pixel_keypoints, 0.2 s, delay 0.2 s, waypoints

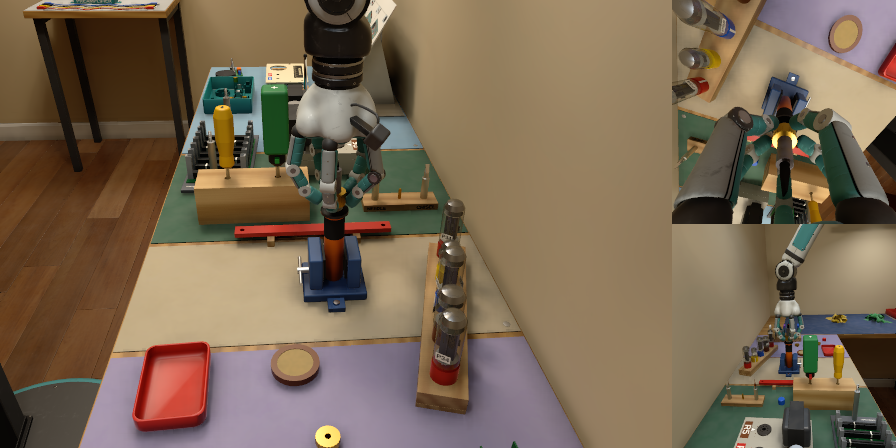R -1 -41 718, -2 84 54, -89 -26 38, 32, tips 0 -24 146, 23 -7 146, 14 20 146, -14 19 146, -23 -7 146. Base. Camera 506, 2 -84 -54

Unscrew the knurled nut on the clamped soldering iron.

R500322500504467482494437518t500498501i501500501m501501501r499501501l499499500 B499500500
